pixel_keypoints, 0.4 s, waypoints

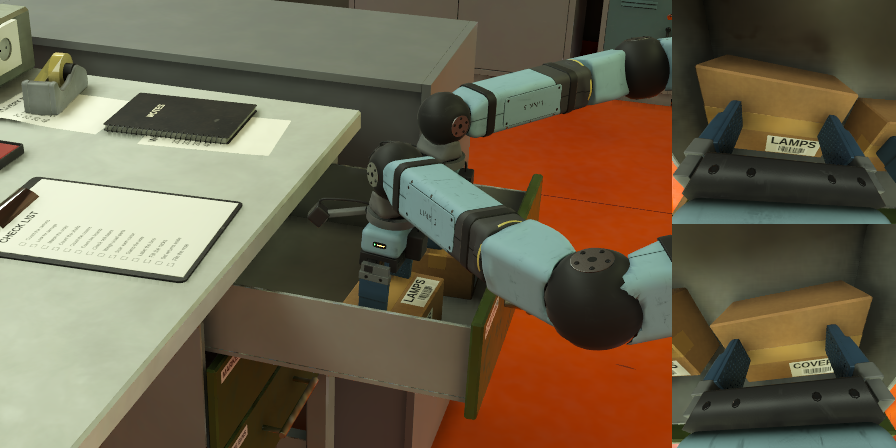R 154 1 1692, -1 89 46, 28 -44 86, 94. L 68 83 1527, -6 88 48, 36 -42 83, 94. Camera 855, 1 -89 -46

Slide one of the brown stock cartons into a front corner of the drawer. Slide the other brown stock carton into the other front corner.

R617405504604539503620488505 L574497496579582497553644494
